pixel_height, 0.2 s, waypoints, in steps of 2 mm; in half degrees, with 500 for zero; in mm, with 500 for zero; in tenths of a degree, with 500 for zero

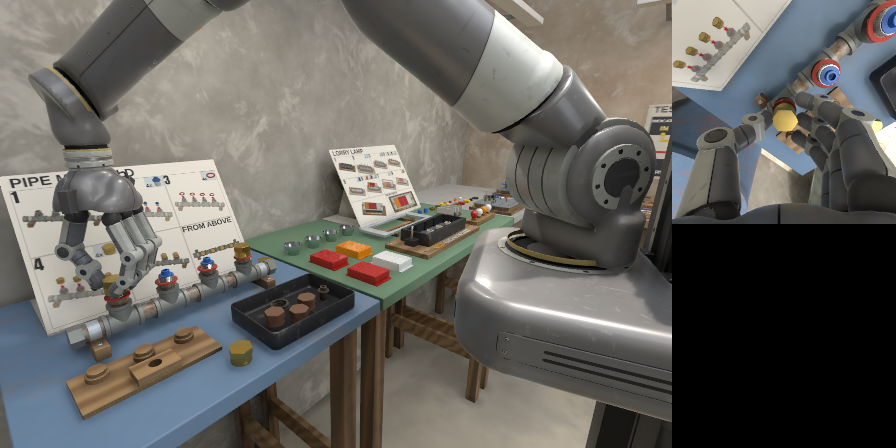R -366 233 520, 0 100 0, 100 0 0, 29, tips 0 -26 176, 30 22 178, 0 26 179, -30 22 177. Base. Camera 1199, 0 27 96, 100 1 0

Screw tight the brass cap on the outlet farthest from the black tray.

R113275483500501500502t500498500i500502500m500502500r500501500 B500500500
